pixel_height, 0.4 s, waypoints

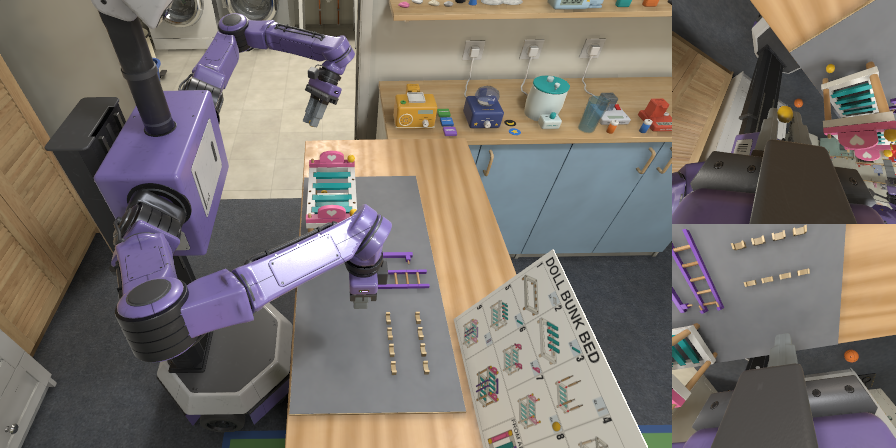R 42 735 482, 0 100 0, 1 0 -100, 0. L -83 720 1116, -41 82 -40, 70 -1 -71, 20. Base. Camera 926, -1 72 69, 100 1 0

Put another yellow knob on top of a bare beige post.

R360301190 L309129260500558501480 B500500500
